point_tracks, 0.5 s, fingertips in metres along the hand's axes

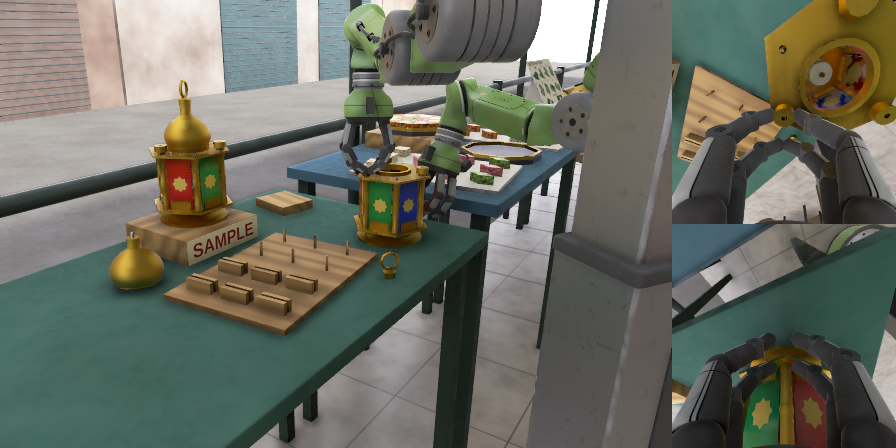R 191 -31 1214, -32 94 12, 55 29 -78, 16, tips 19 -16 146, 18 16 147, -18 17 147, -18 -16 146. L 61 -108 1073, 0 98 22, 100 -1 2, 18, tips 19 17 147, 18 -17 146, -18 -6 143, -18 6 143. Base. Camera 422, 0 -94 -34
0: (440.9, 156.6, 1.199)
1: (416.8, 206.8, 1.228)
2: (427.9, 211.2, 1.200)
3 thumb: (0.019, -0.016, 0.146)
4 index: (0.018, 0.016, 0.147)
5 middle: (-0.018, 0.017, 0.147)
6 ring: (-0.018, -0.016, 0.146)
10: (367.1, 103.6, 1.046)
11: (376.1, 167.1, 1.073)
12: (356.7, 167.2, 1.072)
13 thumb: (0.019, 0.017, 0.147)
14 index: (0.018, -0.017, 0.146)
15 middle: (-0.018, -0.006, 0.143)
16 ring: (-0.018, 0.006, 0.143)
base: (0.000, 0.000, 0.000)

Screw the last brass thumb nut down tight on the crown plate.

0: (440.8, 159.7, 1.199)
1: (417.1, 210.0, 1.229)
2: (428.3, 214.5, 1.200)
5 middle: (-0.018, 0.022, 0.149)
6 ring: (-0.018, -0.017, 0.147)
10: (366.6, 101.8, 1.046)
11: (377.6, 165.1, 1.074)
12: (355.4, 165.6, 1.070)
13 thumb: (0.019, 0.020, 0.147)
14 index: (0.018, -0.020, 0.147)
15 middle: (-0.018, -0.010, 0.143)
16 ring: (-0.018, 0.010, 0.143)
